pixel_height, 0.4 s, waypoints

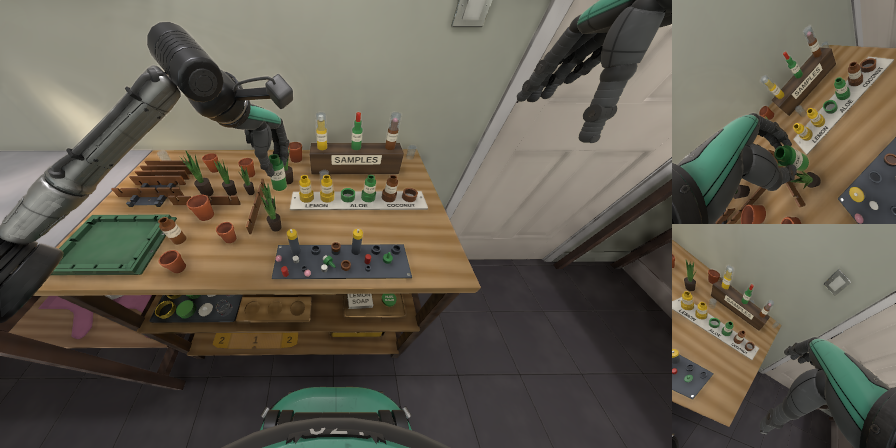R 275 114 293, 1 100 0, 0 0 100, 96, tips 15 -12 123, 21 106 124, 4 106 125, -13 107 122, -28 104 102. L -126 266 398, 0 100 -1, -26 -1 -96, 25, tips 15 -27 124, 23 -67 125, 6 -67 125, -10 -42 56, -22 -41 51. Base. Head 0 42. Camera 464, 0 75 66, 100 0 0

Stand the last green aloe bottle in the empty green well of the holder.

R555108349500500500500 L316157178501507500485t501489498i499505499m500505498r500499499l500500500 B500500500
